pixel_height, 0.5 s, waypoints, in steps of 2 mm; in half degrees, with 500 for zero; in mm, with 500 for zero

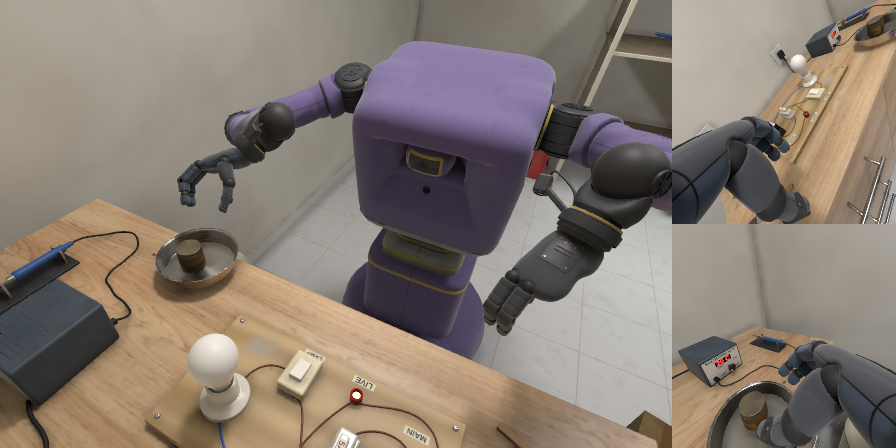R -232 405 569, -17 72 -67, -97 0 25, 56, tips 17 5 105, 26 76 107, 7 76 107. L 243 381 312, -1 100 1, 79 0 61, 55, tips 17 -5 106, 26 -75 107, 7 -75 107. Camera 1329, 2 62 78, 100 -3 0

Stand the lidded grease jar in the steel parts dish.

R214189468500500500499t500500500i500500500m500501500 L513307473500500500499t500500500i500500500m500500500
